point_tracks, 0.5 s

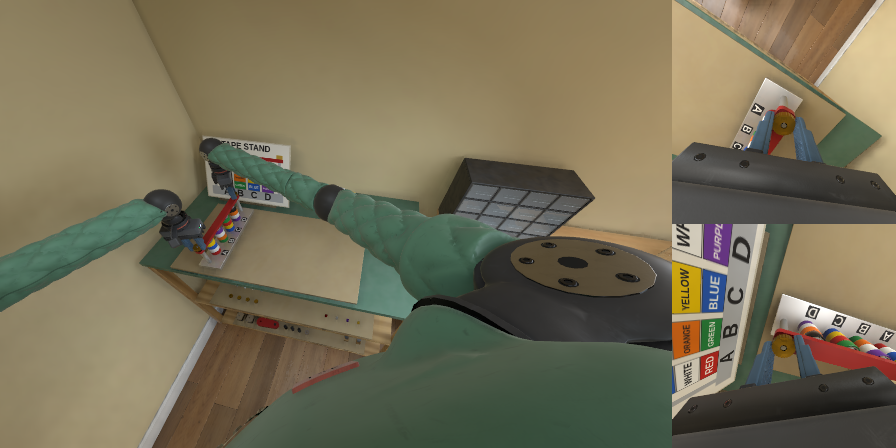R -445 -131 969, 0 64 77, 35 72 -60, 29. L -491 80 792, -1 65 76, -99 10 -10, 28. Base. Camera 1617, 1 -64 -77
0: (221.6, 169.9, 0.878)
1: (231.8, 189.2, 0.984)
2: (232.6, 196.4, 0.955)
10: (178.4, 223.9, 0.700)
11: (189.0, 246.5, 0.790)
12: (203.3, 245.0, 0.794)
base: (0.000, 0.000, 0.000)

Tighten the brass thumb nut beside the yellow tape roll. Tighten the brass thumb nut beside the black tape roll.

0: (221.7, 170.0, 0.878)
1: (232.4, 187.9, 0.990)
2: (232.5, 197.9, 0.950)
10: (178.6, 223.8, 0.701)
11: (186.5, 246.6, 0.789)
12: (206.1, 244.6, 0.795)
